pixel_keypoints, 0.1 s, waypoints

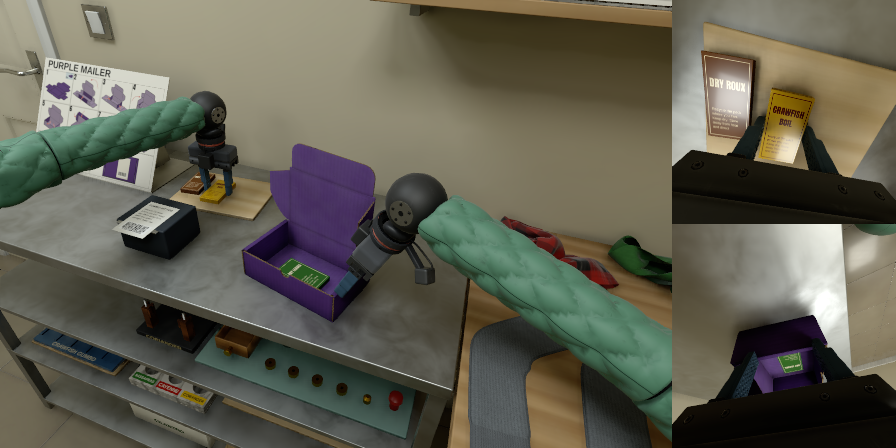R 34 94 719, -39 59 70, -55 46 -70, 75. L -310 -94 1048, -4 82 58, 97 18 -18, 51. Base. Camera 563, 5 -82 -57

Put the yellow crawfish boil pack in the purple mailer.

R546528513530562513501608509 L376378496393445497371439495 B500500500
